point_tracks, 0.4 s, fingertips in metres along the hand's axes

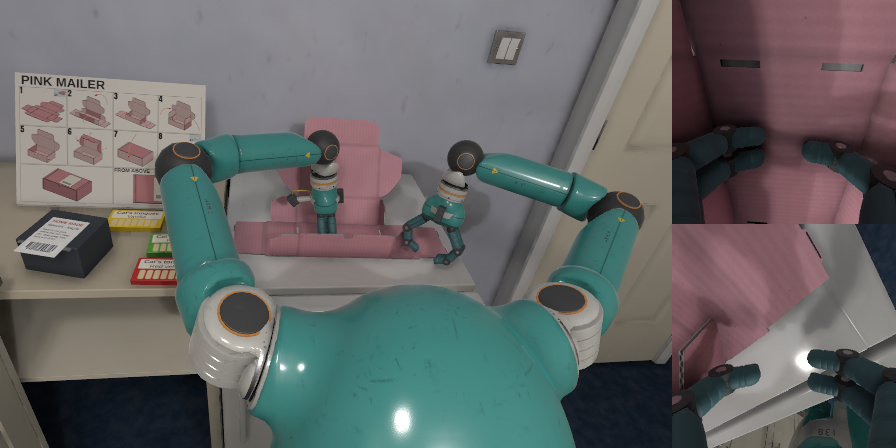R 199 72 1008, -27 88 39, 85 41 -33, 40, tips 0 -29 129, 12 28 131, -12 28 131. L -22 38 1070, 3 85 53, -9 -53 84, 31, tips 0 24 128, 12 -24 129, -12 -24 131. Base. Camera 627, 11 -83 -55
0: (444.0, 207.4, 0.961)
1: (412.3, 249.8, 1.018)
2: (436.8, 261.3, 0.999)
3 thumb: (0.000, -0.029, 0.129)
4 index: (0.012, 0.028, 0.131)
5 middle: (-0.012, 0.028, 0.131)
10: (323.7, 194.5, 1.006)
11: (324.9, 233.2, 1.091)
12: (326.4, 245.2, 1.048)
13 thumb: (0.000, 0.024, 0.128)
14 index: (0.012, -0.024, 0.129)
15 middle: (-0.012, -0.024, 0.131)
base: (0.000, 0.000, 0.000)

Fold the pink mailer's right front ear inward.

0: (427.5, 204.4, 0.952)
1: (394.6, 238.2, 1.032)
2: (408.2, 256.1, 0.993)
3 thumb: (0.000, -0.030, 0.130)
4 index: (0.012, 0.027, 0.130)
5 middle: (-0.012, 0.028, 0.130)
10: (323.5, 196.8, 1.009)
11: (324.9, 235.3, 1.095)
12: (326.3, 247.5, 1.051)
13 thumb: (0.000, 0.025, 0.130)
14 index: (0.012, -0.024, 0.130)
